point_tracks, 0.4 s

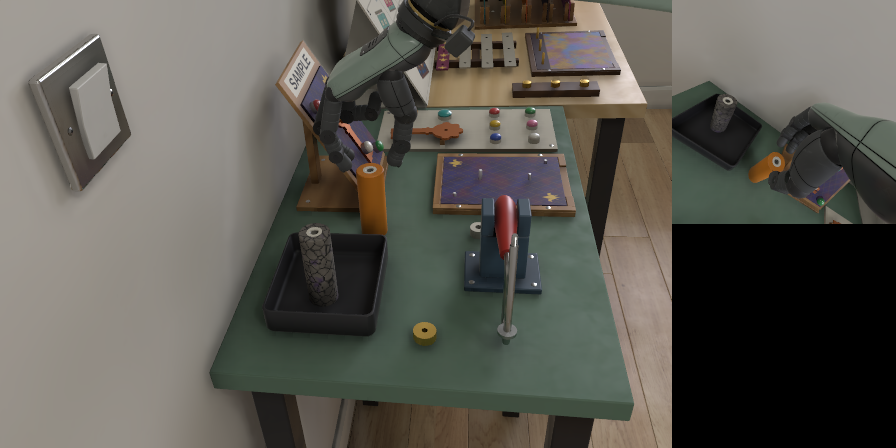R 43 -89 811, 10 81 58, -98 -2 19, 43, tips 19 25 148, 31 87 150, 8 87 150, -13 48 80. Base. Camera 530, -10 -81 -58
0: (361.4, 63.6, 0.741)
1: (393.2, 153.1, 0.805)
2: (344.5, 153.4, 0.817)
3: (0.019, 0.025, 0.148)
4: (0.031, 0.087, 0.150)
5: (0.008, 0.087, 0.150)
6: (-0.013, 0.048, 0.080)
base: (0.000, 0.000, 0.000)

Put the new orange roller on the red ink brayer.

0: (363.1, 82.5, 0.754)
1: (394.1, 169.0, 0.819)
2: (346.1, 168.9, 0.831)
4: (0.031, 0.086, 0.150)
5: (0.008, 0.086, 0.150)
6: (-0.013, 0.048, 0.079)
